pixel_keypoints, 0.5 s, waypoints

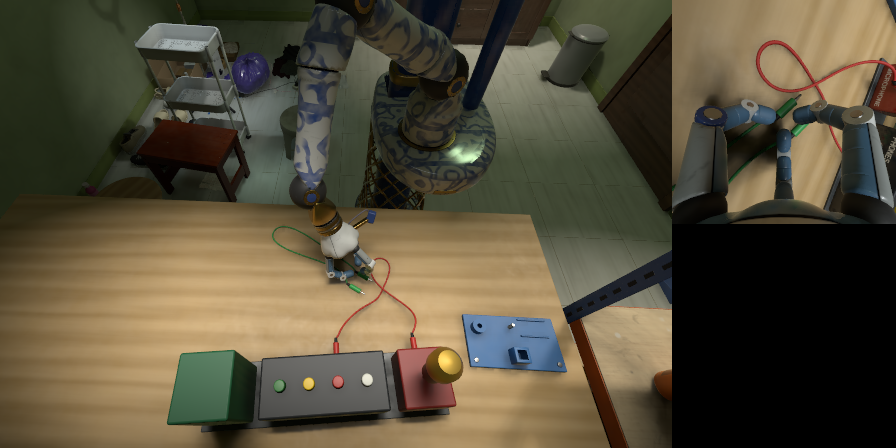R 55 114 756, 44 72 54, -15 65 -74, 22, tips 0 -19 133, 17 10 132, -17 9 132. Base. Camera 1516, -1 -55 -84

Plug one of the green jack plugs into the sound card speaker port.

R501523518523565513522582520t500500500i500500500m500500500 B500500500
